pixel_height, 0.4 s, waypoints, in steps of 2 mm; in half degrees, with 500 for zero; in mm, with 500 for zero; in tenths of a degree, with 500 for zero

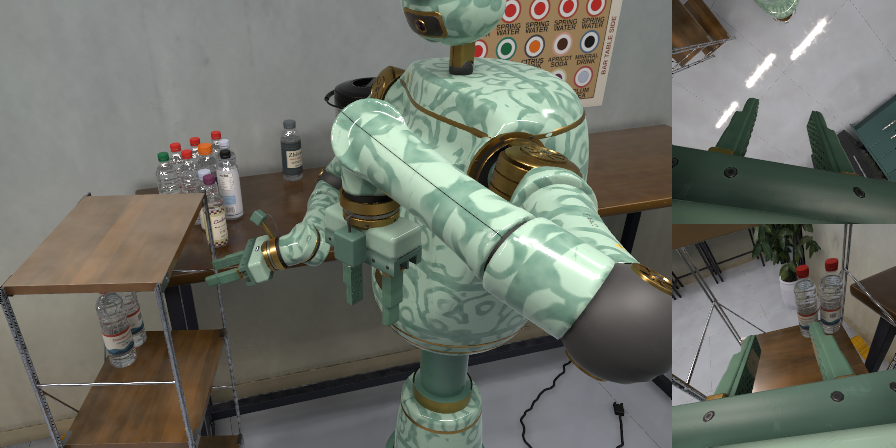R -269 634 985, -95 32 5, 5 -1 100, 51. L 33 410 558, 1 100 0, 68 -1 -73, 50. Base. Camera 1839, -1 47 88, 100 3 0

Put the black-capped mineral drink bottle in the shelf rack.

R215271603500501500500 L371302715500500500500 B506501472
